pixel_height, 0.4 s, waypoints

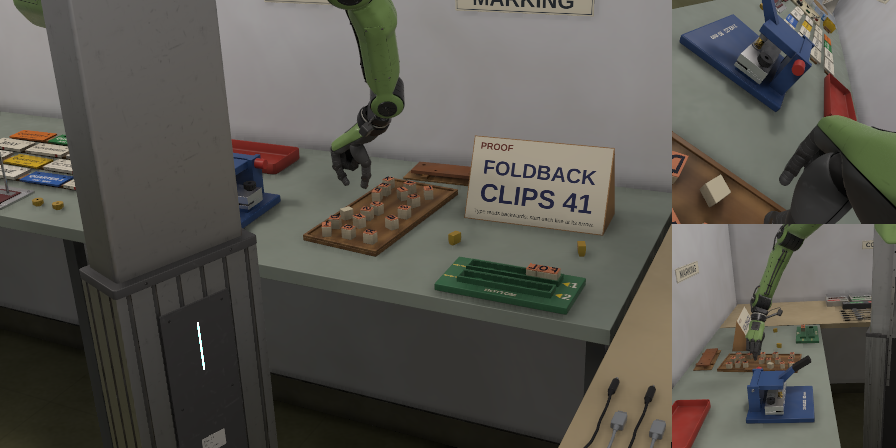R -8 743 1884, 10 99 8, -81 4 59, 17, tips 15 24 124, 15 70 126, 6 43 74, -10 40 66. Base. Camera 813, -3 41 91, 100 6 0

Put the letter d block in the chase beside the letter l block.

R338197067509465500499t500500500i500500500m500500500r500500500 B500500500
